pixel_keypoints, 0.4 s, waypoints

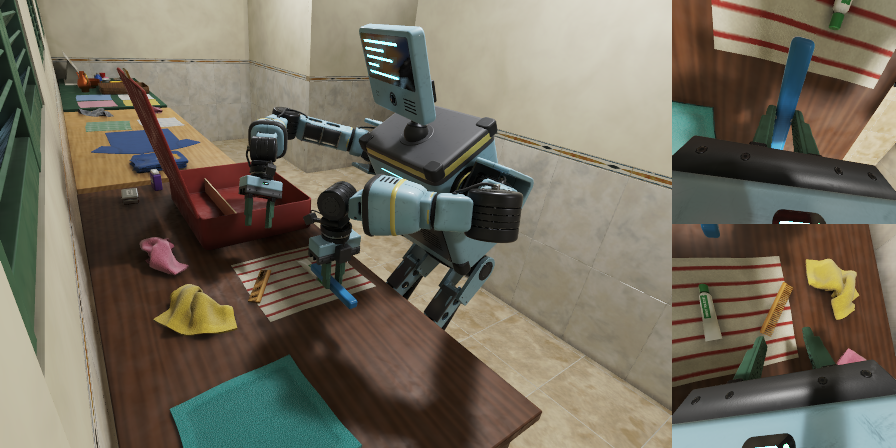R -213 -4 1091, -5 99 -12, -76 -11 -63, 51. L -8 135 941, -6 89 46, 84 -20 50, 23. Base. Camera 654, 6 -89 -45

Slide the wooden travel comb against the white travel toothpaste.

R427462452433527477411525496 L498517500502579498489586502 B500500500
